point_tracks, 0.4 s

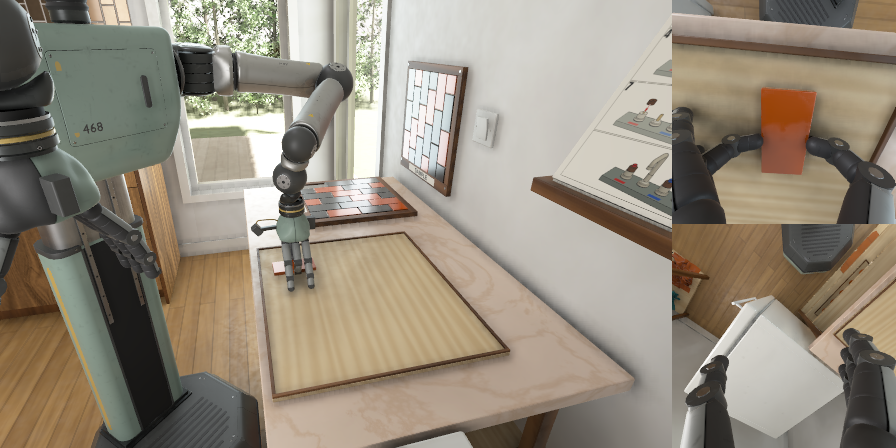R -267 70 384, 0 90 44, 51 -38 77, 126, tips 0 -75 145, 23 74 147, 0 74 147, -23 74 147. L -102 105 946, 0 90 43, -24 -42 87, 43, tips 0 32 129, 23 -98 133, 0 -29 130, -23 -96 134. Base. Camera 520, 0 -90 -44
0: (29.3, 179.5, 0.332)
1: (-17.5, 335.8, 0.328)
2: (136.9, 259.4, 0.441)
3: (0.000, -0.075, 0.145)
4: (0.023, 0.074, 0.147)
5: (0.000, 0.074, 0.147)
6: (-0.023, 0.074, 0.147)
10: (291.5, 221.8, 0.893)
11: (292.2, 258.9, 0.973)
12: (296.0, 272.1, 0.918)
13: (0.000, 0.032, 0.129)
14: (0.023, -0.098, 0.133)
15: (0.000, -0.029, 0.130)
16: (-0.023, -0.096, 0.134)
base: (0.000, 0.000, 0.000)

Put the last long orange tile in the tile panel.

0: (29.1, 179.4, 0.332)
1: (-17.7, 335.7, 0.328)
2: (136.7, 259.4, 0.441)
10: (291.5, 216.2, 0.888)
11: (292.7, 255.5, 0.961)
12: (295.5, 265.3, 0.919)
13: (0.000, 0.027, 0.128)
14: (0.023, -0.094, 0.136)
15: (0.000, -0.023, 0.129)
16: (-0.023, -0.094, 0.137)
